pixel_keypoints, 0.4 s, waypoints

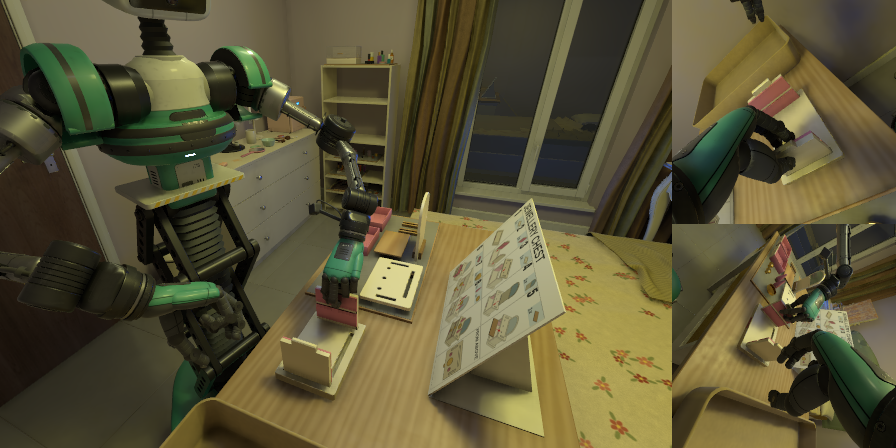R -181 183 493, 39 88 27, 52 -46 72, 40, tips 15 19 124, 24 74 125, 6 74 125, -10 40 66, -22 39 60. L 0 166 724, 1 89 47, 37 -43 82, 5, tips 14 -34 124, 30 -54 125, 6 -55 124, -10 -43 56, -22 -41 51. Base. Camera 575, -1 -89 -46

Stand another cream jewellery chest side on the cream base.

R340581499367699503395659496t500500500i500500500m500499500r500500501l501500500 L499555520500616515498623523t505459478i489518492m499517491r500500500l500500500 B500500500
